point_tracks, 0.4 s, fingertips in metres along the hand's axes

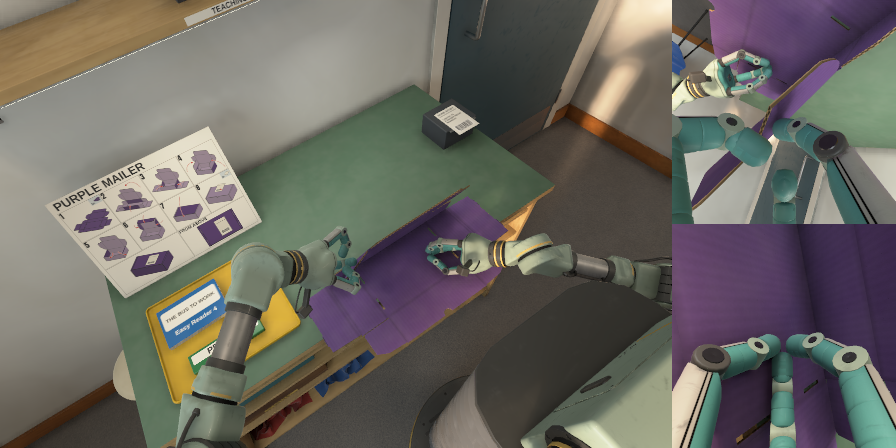R 247 73 927, -72 4 69, 7 -99 13, 6, tips 0 -12 147, 10 5 147, -9 3 146. L 32 79 757, 67 2 74, -71 32 63, 11, tips 0 -2 145, 17 -9 108, -17 -9 108. Base. Camera 1670, -13 -56 -82
0: (479.0, 252.4, 0.844)
1: (431.9, 256.6, 0.925)
2: (432.3, 246.6, 0.929)
3 thumb: (0.000, -0.012, 0.147)
4 index: (0.010, 0.005, 0.147)
5 middle: (-0.009, 0.003, 0.146)
10: (308.5, 264.7, 0.667)
11: (344.8, 262.8, 0.766)
12: (355.7, 259.1, 0.747)
13 thumb: (0.000, -0.002, 0.145)
14 index: (0.017, -0.009, 0.108)
15 middle: (-0.017, -0.009, 0.108)
base: (0.000, 0.000, 0.000)

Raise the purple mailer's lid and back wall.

0: (478.2, 253.7, 0.850)
1: (431.6, 261.2, 0.930)
2: (432.1, 245.2, 0.936)
3 thumb: (0.000, -0.022, 0.150)
4 index: (0.009, 0.006, 0.147)
5 middle: (-0.023, 0.005, 0.150)
10: (326.2, 285.3, 0.673)
11: (361.5, 290.1, 0.766)
12: (372.8, 286.9, 0.747)
13 thumb: (0.000, -0.002, 0.146)
14 index: (0.017, -0.009, 0.109)
15 middle: (-0.017, -0.009, 0.109)
